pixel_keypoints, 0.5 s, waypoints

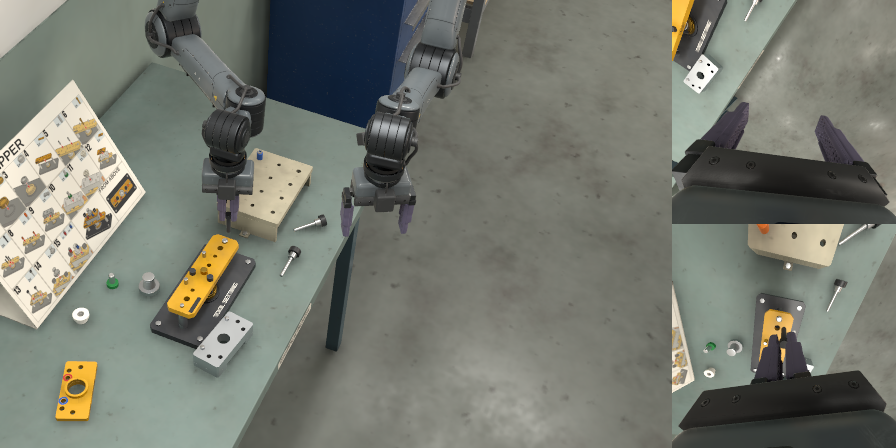R -211 -23 1804, -8 69 72, 100 5 6, 11. L 69 2 1638, -8 69 71, 99 -5 16, 94. Base. Camera 1461, 8 -69 -72

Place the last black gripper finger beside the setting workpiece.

R372459486367523487378527485 L545427500 B500500500
